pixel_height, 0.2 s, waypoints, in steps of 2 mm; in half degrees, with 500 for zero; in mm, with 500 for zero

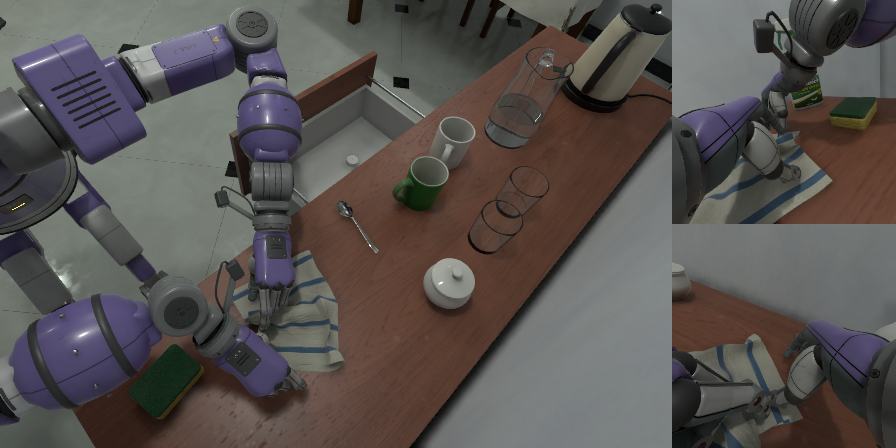R -26 684 138, 31 94 12, 68 -13 -72, 41, tips 15 8 124, 15 85 126, 6 44 74, -10 40 66. L -79 673 230, -19 85 -50, -35 42 84, 40, tips 16 -10 124, 15 -85 125, 6 -44 75, -10 -40 66. Camera 1545, 7 85 52, 100 -8 0

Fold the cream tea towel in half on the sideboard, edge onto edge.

R293379429500500500501t500499500i500500500m500500500r500500500 L255305435500500500503t498504500i500500500m500500500r500499499
